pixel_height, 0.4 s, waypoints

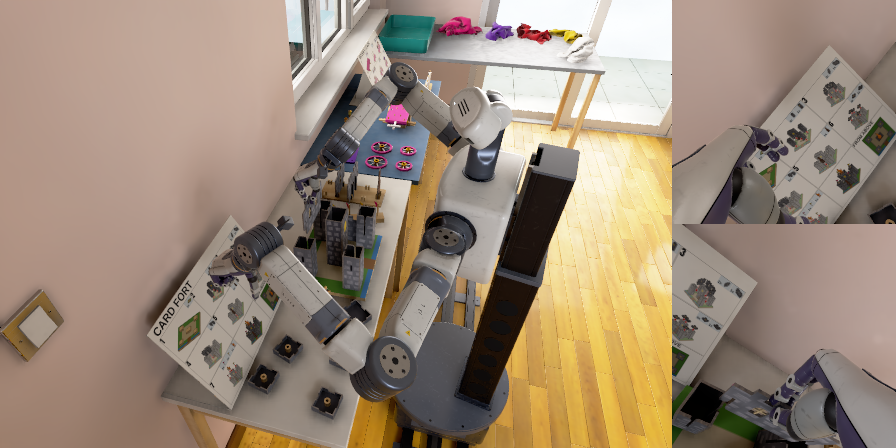R -96 792 1030, 1 100 1, -94 1 34, 0, tips 15 37 125, 24 51 126, 6 53 124, -10 43 56, -22 41 51. L -235 763 671, 0 100 0, 83 0 -56, 74, tips 15 -3 124, 24 -91 126, 7 -91 125, -10 -40 66, -21 -39 59. Base. Camera 1060, -1 65 76, 100 2 0

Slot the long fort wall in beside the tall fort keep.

R308202254499498500500t504513496i499498499m500495498r500500500l500500500 L239284297500500500499t500500500i500500500m500500500r500500500l500500500 B500500500
